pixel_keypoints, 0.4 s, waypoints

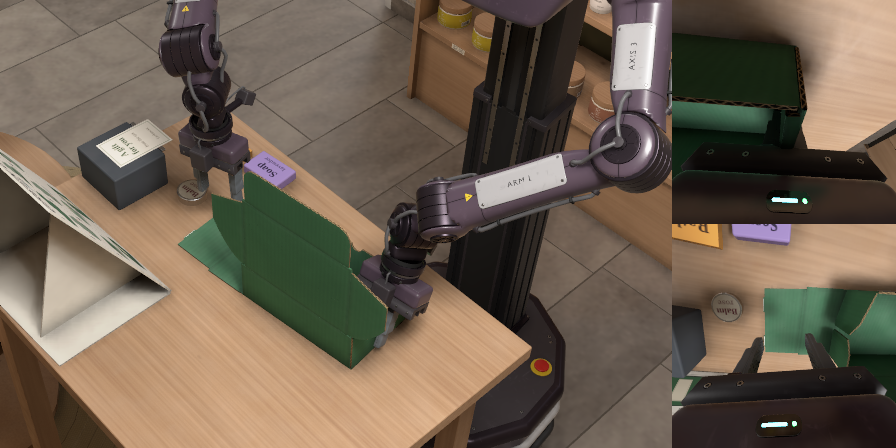R -197 -57 1835, 2 72 69, 85 35 -40, 60. L 64 180 1731, -27 85 45, 77 47 -43, 9. Base. Camera 1385, 3 -70 -72

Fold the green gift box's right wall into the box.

R370365505361432506394462502 L563581510545679509534667508 B500500500
